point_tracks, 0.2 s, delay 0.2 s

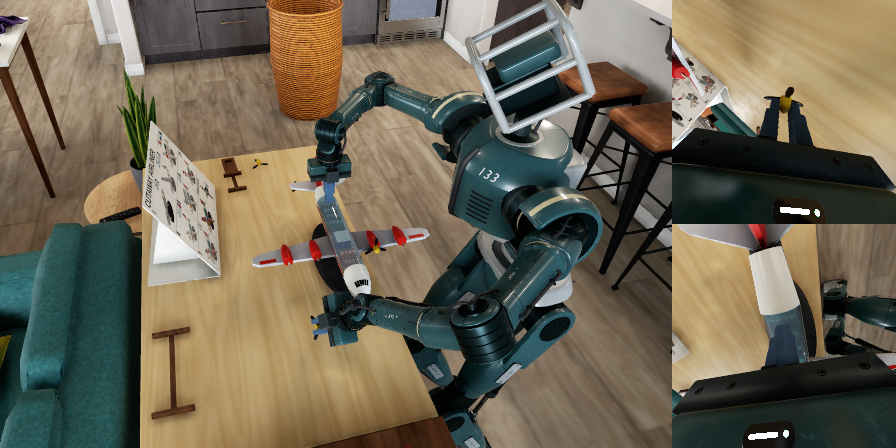R -19 -75 1535, -1 77 63, 97 -14 20, 0. L -42 239 1292, -53 31 79, 17 95 -26, 14. Base. Camera 1069, 1 -77 -64
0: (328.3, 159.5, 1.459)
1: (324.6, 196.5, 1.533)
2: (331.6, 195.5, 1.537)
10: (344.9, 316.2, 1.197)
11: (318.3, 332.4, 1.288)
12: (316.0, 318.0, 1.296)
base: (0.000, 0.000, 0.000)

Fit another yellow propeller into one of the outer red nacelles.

0: (327.8, 163.7, 1.466)
1: (324.6, 200.3, 1.541)
2: (331.5, 199.3, 1.545)
10: (326.4, 295.6, 1.204)
11: (309.9, 306.5, 1.311)
12: (303.0, 297.7, 1.309)
